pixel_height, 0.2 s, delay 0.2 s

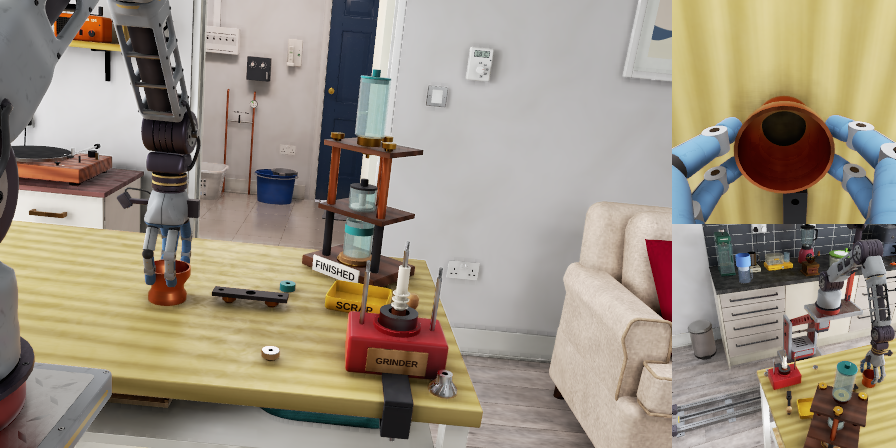R -267 398 1038, 1 100 1, 2 -1 100, 68, tips 19 -42 147, 18 42 147, -18 42 147, -18 -42 147. Base. Camera 454, 3 26 96, 100 -10 0

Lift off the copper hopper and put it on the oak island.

R167269056500500500516t500492500i500509500m500509500r500492500 B500500500
